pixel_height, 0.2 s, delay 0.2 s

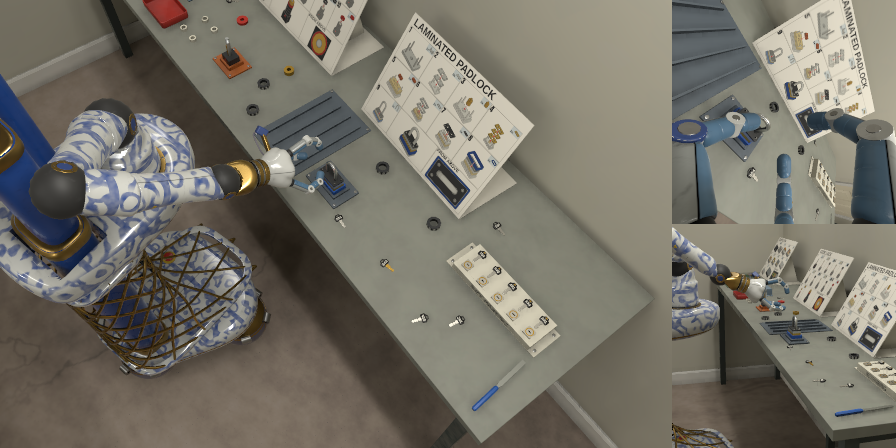R -52 1138 808, 74 41 53, 67 -48 -57, 58, tips 0 -37 139, 32 18 138, -32 19 138. Base. Camera 1285, 0 87 49, 100 0 0

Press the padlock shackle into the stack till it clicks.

R311152179488500517500t500500500i500500500m500500501 B500500500
